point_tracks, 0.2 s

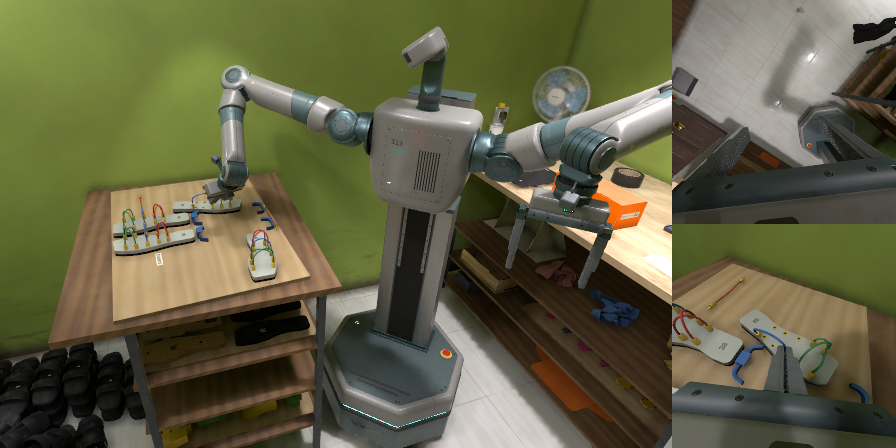R -452 -89 1605, -50 28 82, 77 -30 57, 3. L 427 95 891, -4 86 51, -91 -25 34, 128. Base. Camera 833, 4 -86 -51
0: (221.5, 187.5, 1.507)
1: (209.1, 199.6, 1.598)
2: (214.9, 197.9, 1.612)
10: (562.6, 218.8, 0.830)
11: (506.7, 259.6, 0.917)
12: (584.4, 280.3, 0.866)
base: (0.000, 0.000, 0.000)

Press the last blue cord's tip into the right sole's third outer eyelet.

0: (221.6, 188.9, 1.513)
1: (209.8, 201.8, 1.604)
2: (214.9, 200.4, 1.616)
10: (562.5, 218.7, 0.830)
11: (506.7, 259.6, 0.917)
12: (584.4, 280.3, 0.866)
